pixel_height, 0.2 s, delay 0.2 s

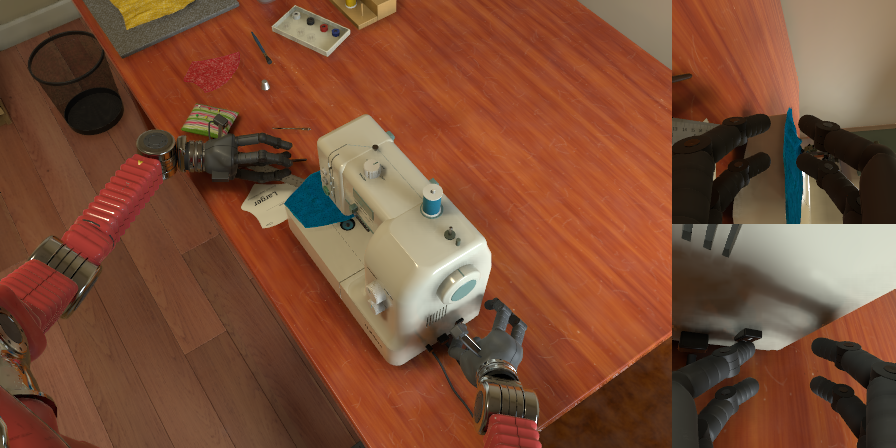R 184 1048 474, 4 59 81, 72 -58 38, 45, tips 18 -31 146, 18 30 146, -18 30 146, -18 -30 146. L -159 1003 807, 98 17 5, 18 -96 -20, 22, tips 18 19 147, 18 -19 146, -18 -19 146, -18 19 147. Camera 1098, -5 84 55, 100 6 0

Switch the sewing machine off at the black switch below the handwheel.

R495336059501500501499t501500500i500500500m500500500r500500500 L283158095500500500499t500500500i500500501m500500500r500500500
